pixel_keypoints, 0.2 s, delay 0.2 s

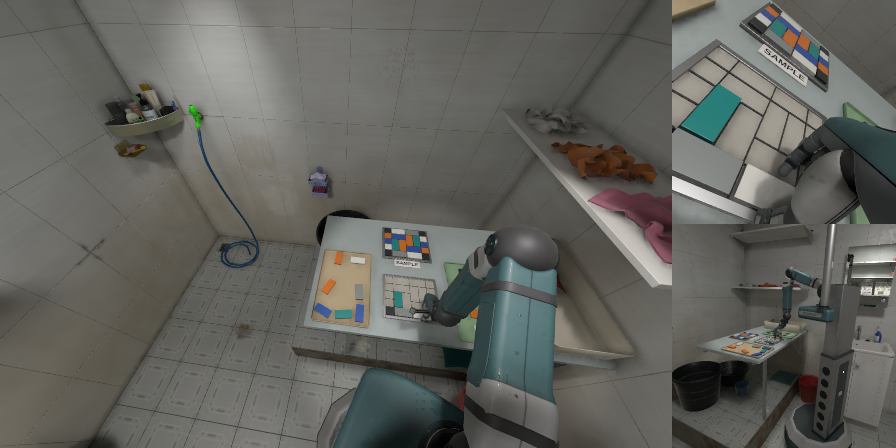R 349 356 896, -6 76 65, 37 -58 72, 25, tips 15 19 124, 15 75 126, 6 44 73. Base. Camera 1790, 0 -67 -74

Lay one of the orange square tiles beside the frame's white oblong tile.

R600600488589635484590617494t500498500i500502500m500500501 B500500500
